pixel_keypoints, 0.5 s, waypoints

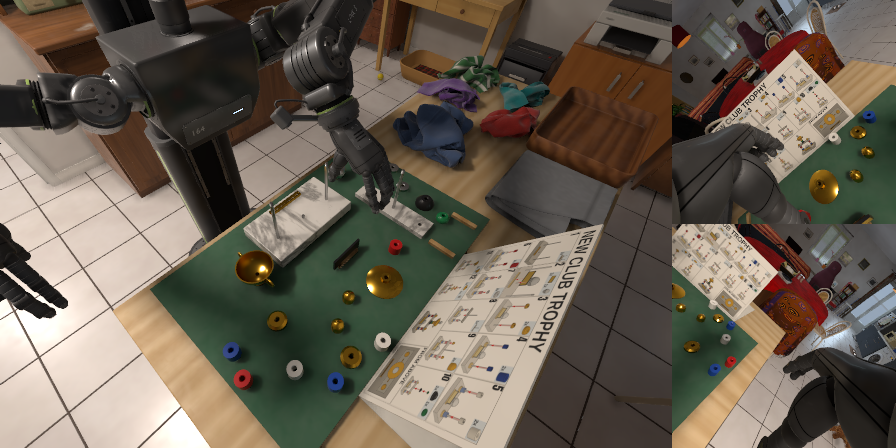R -360 67 372, -3 61 80, 74 54 -39, 81, tips 13 -11 103, 20 89 104, 5 90 105, -9 33 57, -18 33 52. L 31 -55 522, -3 60 80, -75 -54 38, 81, tips 13 10 103, 18 -89 104, 3 -90 105, -11 -90 102, -24 -88 86. Base. Camera 657, 3 -61 -79

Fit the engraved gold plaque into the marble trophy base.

R121488501190553489214611513t500515501i500482501m500484500r500500498l500500498 L523357577499418567537465560 B500500500
